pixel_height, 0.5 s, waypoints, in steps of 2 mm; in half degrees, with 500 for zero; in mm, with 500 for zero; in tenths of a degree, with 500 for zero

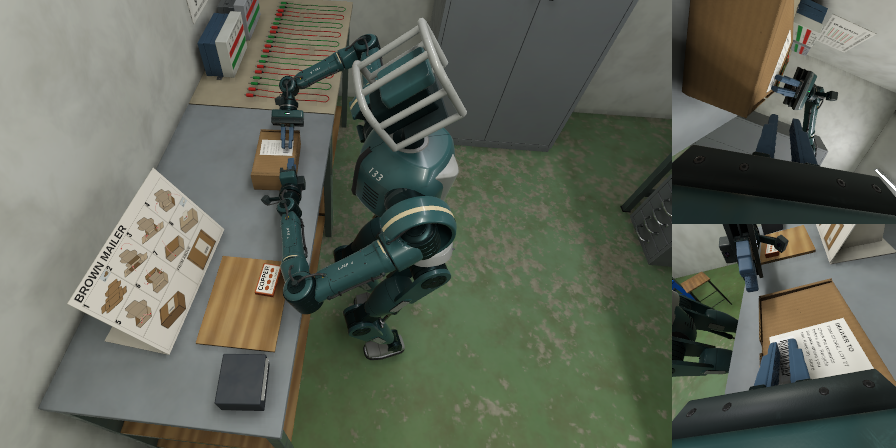R -172 1015 1070, -4 57 -82, -100 -1 4, 14. L -143 982 942, -3 10 99, -14 -99 9, 18. Base. Camera 1965, 0 81 58, 100 0 0

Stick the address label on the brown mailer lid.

R288125503501500499551 L289163506500500500550 B500499500
